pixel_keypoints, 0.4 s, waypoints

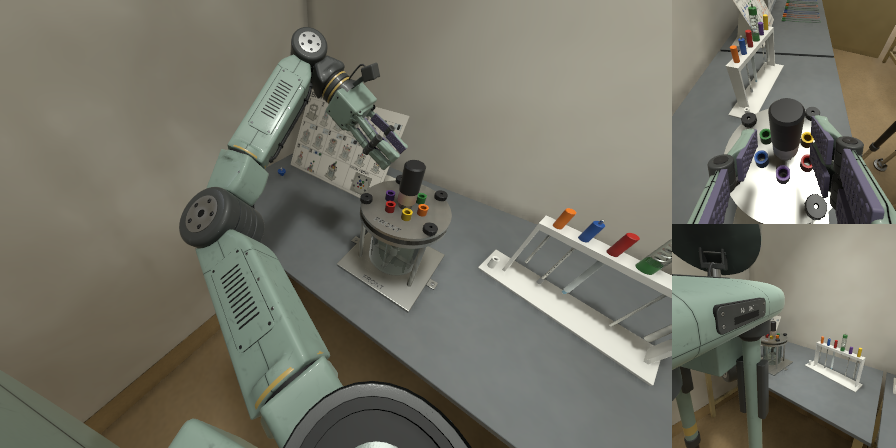R 114 -149 503, 69 72 6, -56 58 -59, 49. Base. Head 22 45. Camera 1351, 0 -71 -70

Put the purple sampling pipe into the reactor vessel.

R541281449583352458573364481
